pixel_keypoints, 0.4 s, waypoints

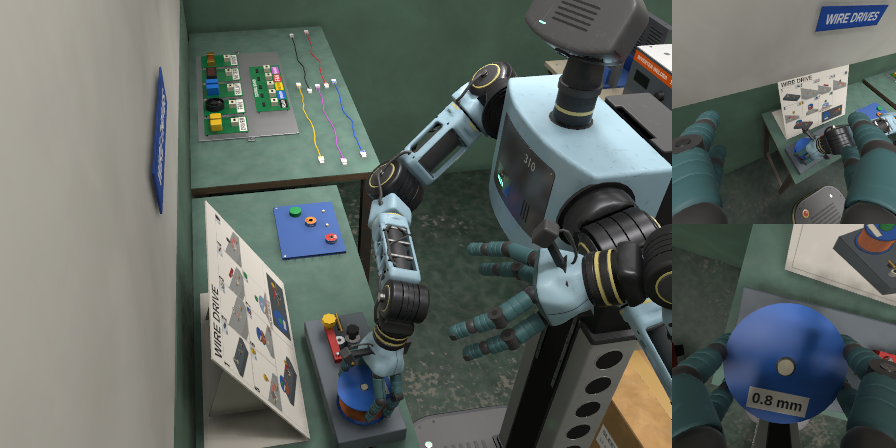R 55 307 1176, -26 81 52, -47 -58 67, 86, tips 21 -49 131, 19 53 132, -19 50 132, -19 -49 132. L 167 88 767, -81 21 55, 29 -67 68, 112, tips 19 66 131, 19 -66 131, -19 -66 131, -19 66 131. Base. Camera 1056, 1 -78 -62

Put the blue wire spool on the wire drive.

R548682505541781509517725500t499526497i500459493m500460492r500540492 L740584501646551500630673500 B500500500
